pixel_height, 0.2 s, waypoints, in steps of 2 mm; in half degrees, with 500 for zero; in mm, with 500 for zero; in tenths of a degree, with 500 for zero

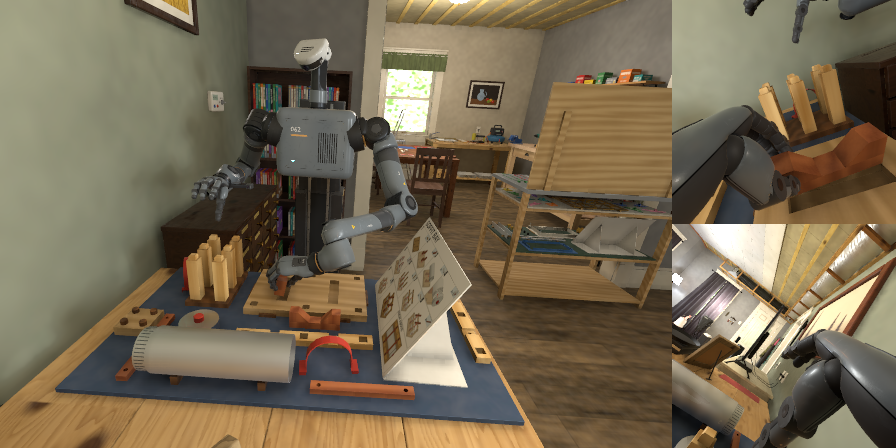R -352 308 943, 2 65 -76, 1 -76 -65, 96, tips 17 -13 122, 29 106 123, 6 107 125, -18 107 121. L -137 510 875, -36 87 33, 93 35 10, 24, tips 17 -26 123, 25 -67 124, 6 -67 125, -14 -60 121. Base. Camera 1322, 2 34 94, 100 -5 0

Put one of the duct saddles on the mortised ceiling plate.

R212206507t500500500i500500500m500500500r500500500 L281281405500500500486t504472490i499517494m500511496r500500500 B500500500
